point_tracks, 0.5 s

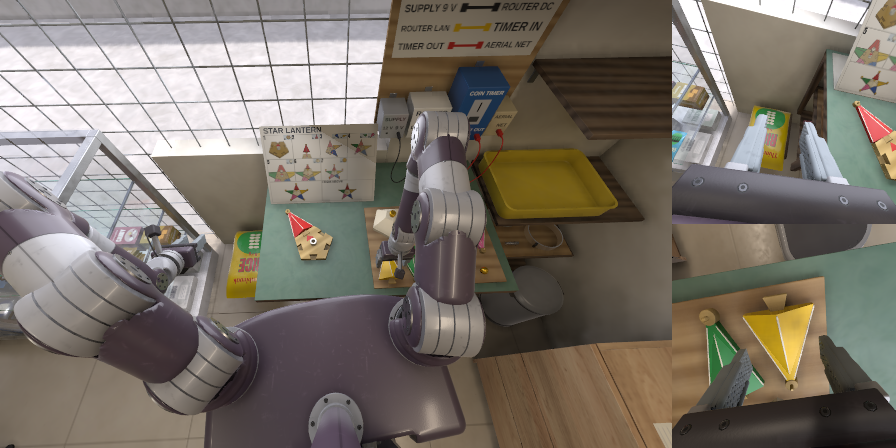R 186 129 888, 0 50 87, -100 6 -4, 79. L -417 48 770, -5 -36 93, 100 -6 3, 40. Base. Camera 890, 0 -50 -86
0: (397.5, 246.2, 0.784)
1: (404.7, 260.2, 0.889)
2: (375.7, 262.2, 0.886)
10: (170.9, 259.5, 0.658)
11: (202.8, 238.7, 0.771)
12: (182.1, 240.1, 0.769)
base: (0.000, 0.000, 0.000)

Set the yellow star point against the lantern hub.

0: (395.2, 249.8, 0.813)
1: (401.8, 263.7, 0.918)
2: (375.0, 264.9, 0.915)
10: (171.0, 259.4, 0.658)
11: (202.9, 238.6, 0.771)
12: (182.2, 240.0, 0.769)
